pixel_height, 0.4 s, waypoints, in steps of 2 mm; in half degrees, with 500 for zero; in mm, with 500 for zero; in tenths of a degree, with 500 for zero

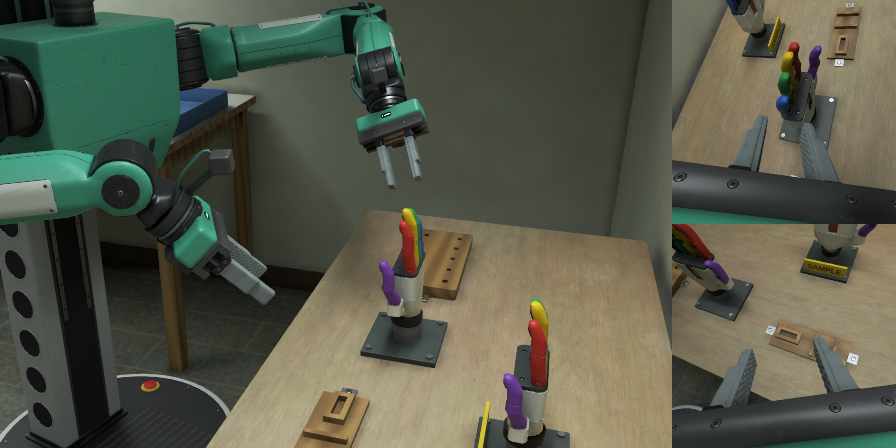R -94 423 815, 69 71 17, 23 0 -97, 58. L 113 397 1131, 18 69 -70, -91 39 15, 34. Base. Camera 1431, 0 39 92, 100 -1 0

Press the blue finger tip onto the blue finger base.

R258279503500500500500 L398152528495470538500 B500500500
